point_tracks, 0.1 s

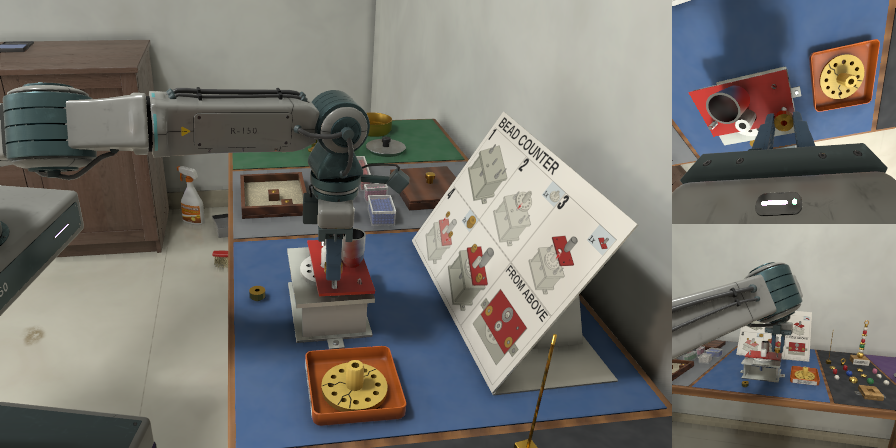R -4 62 931, -3 87 49, 2 49 -87, 25. Camera 636, 2 -87 -49
0: (334.4, 191.9, 0.873)
1: (331.9, 256.4, 0.951)
2: (332.5, 273.0, 0.911)

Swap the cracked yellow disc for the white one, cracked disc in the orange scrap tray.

0: (335.7, 194.3, 0.874)
1: (332.6, 260.1, 0.948)
2: (334.7, 273.0, 0.917)
